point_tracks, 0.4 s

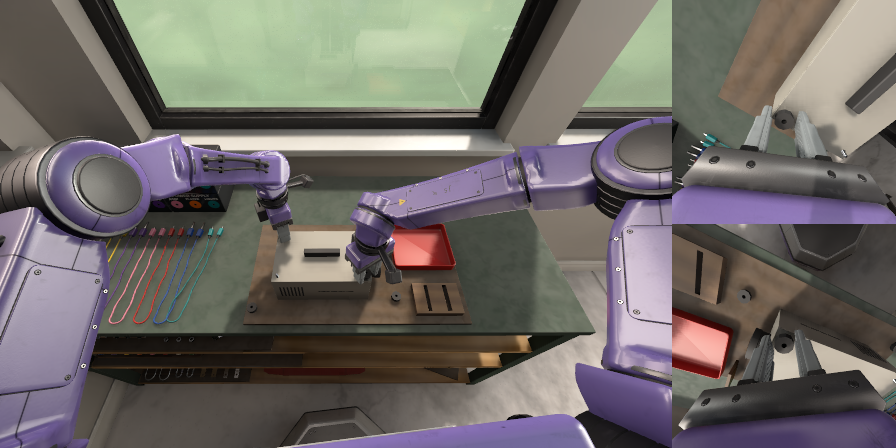R 71 115 672, 0 62 78, -83 43 -35, 32. L -142 20 746, 0 62 79, 41 71 -56, 34. Base. Head -6 52. Camera 727, 0 -62 -78
0: (370.0, 242.8, 0.578)
1: (373.5, 266.3, 0.681)
2: (356.2, 277.1, 0.663)
10: (273.2, 199.2, 0.652)
11: (284.4, 238.1, 0.731)
12: (278.0, 223.1, 0.762)
base: (0.000, 0.000, 0.000)
head: (-0.100, 0.900)

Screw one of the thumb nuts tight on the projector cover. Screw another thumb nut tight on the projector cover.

0: (370.1, 242.8, 0.578)
1: (371.1, 267.8, 0.678)
2: (358.9, 275.4, 0.665)
10: (273.3, 199.2, 0.652)
11: (283.3, 235.8, 0.736)
12: (279.1, 225.4, 0.757)
